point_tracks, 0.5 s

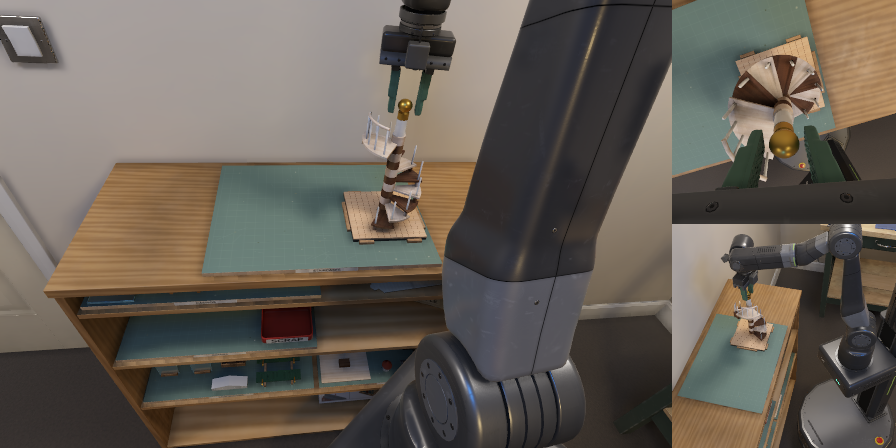R 122 -209 657, -6 74 66, 99 12 -4, 36. Base. Camera 1409, 7 -74 -67
0: (418.2, 30.7, 0.577)
1: (388.2, 103.1, 0.658)
2: (420.1, 106.3, 0.655)
base: (0.000, 0.000, 0.000)

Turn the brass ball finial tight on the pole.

0: (418.2, 30.6, 0.577)
1: (392.1, 103.4, 0.657)
2: (416.1, 105.9, 0.656)
